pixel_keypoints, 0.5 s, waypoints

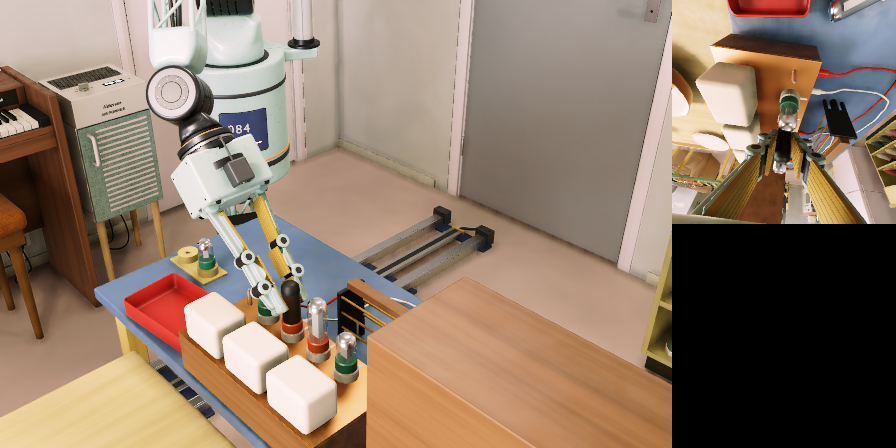R -77 105 1092, 47 88 -6, 74 -36 57, 26. Base. Camera 797, -2 -86 -51

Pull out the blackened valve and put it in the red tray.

R410489495442598502453590488 B500500500
